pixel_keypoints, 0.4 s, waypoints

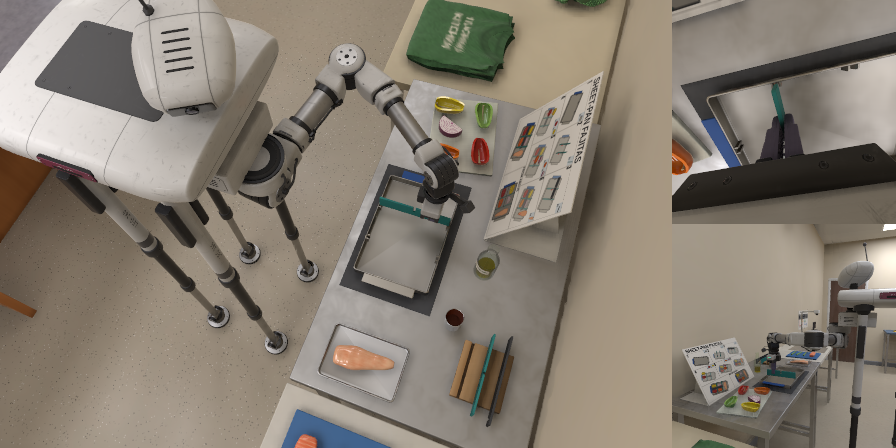R 259 -23 1442, 8 44 90, -36 85 -39, 4. Base. Camera 1361, -8 -44 -90

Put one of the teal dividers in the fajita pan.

R599456508595485506594493508 B500500500
